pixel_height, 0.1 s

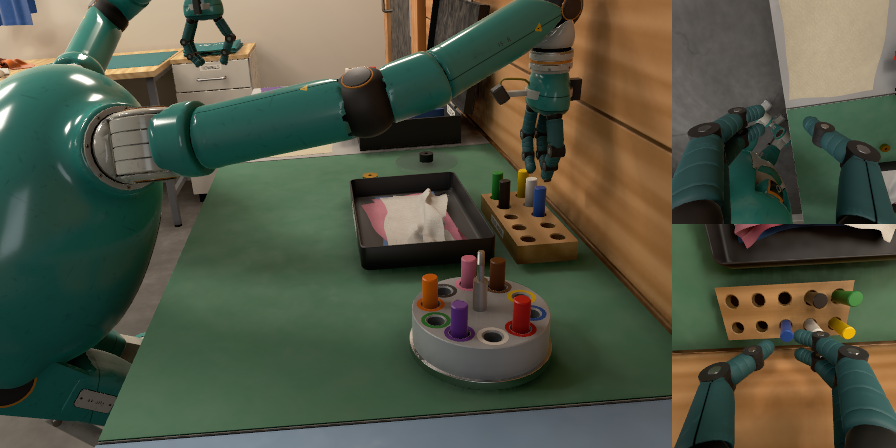R 296 322 900, -1 100 1, -4 -1 100, 21, tips 0 -20 145, 12 19 146, -12 19 146. L -303 201 1451, 0 100 1, 99 0 -17, 42, tips 0 30 146, 12 -29 147, -12 -29 146. Base. Camera 433, -3 40 92, 100 7 0

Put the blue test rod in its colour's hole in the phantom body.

R542171102500500500499t500500500i500501500m500499500 L210058232500500500501t500500500i500500500 B500500500
